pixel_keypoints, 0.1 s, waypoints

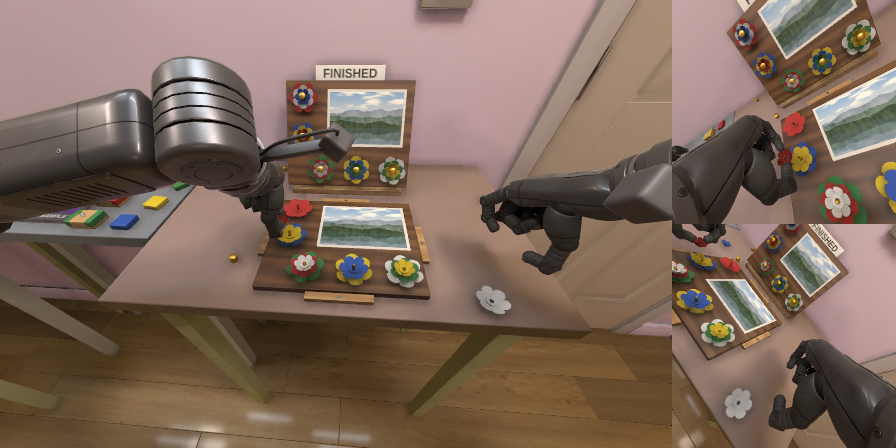R 237 31 333, 2 73 69, -32 -65 69, 27, tips 16 18 107, 16 76 108, 6 43 75, -10 40 66, -22 39 59. L -93 -2 394, 1 73 69, 13 68 -72, 10, tips 17 -28 107, 18 -63 108, 6 -43 73, -10 -41 64, -21 -39 59. Base. Head 3 26. Camera 1168, -2 -73 -69

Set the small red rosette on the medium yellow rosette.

R723418498683551500656515499t500500500i500501500m500500500r500500500l500500500 L429394503445503506445488497t500499499i500501499m500500499r500500500l500500500 B500501500 E501500
